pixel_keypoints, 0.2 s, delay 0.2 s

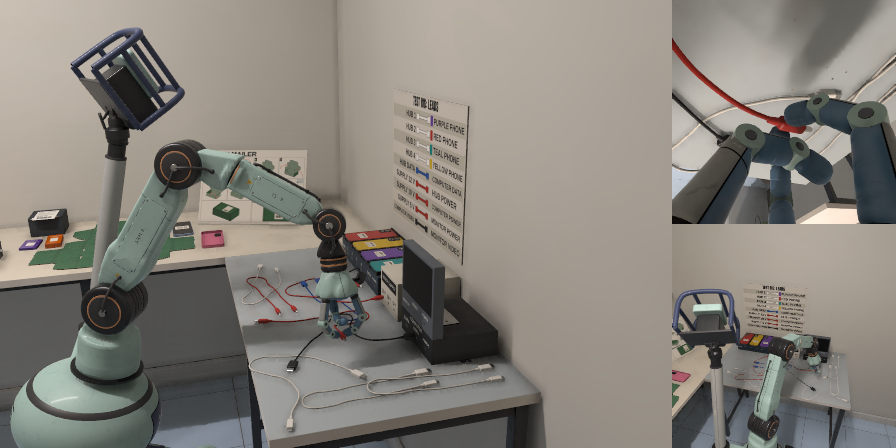R 12 250 1367, 10 99 8, 34 4 -94, 19, tips 0 28 101, 12 2 134, -12 3 134. Base. Camera 710, -2 -95 -30

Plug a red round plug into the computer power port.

R516594480523671480532671496t500500500i489499494m511498494 B500500500
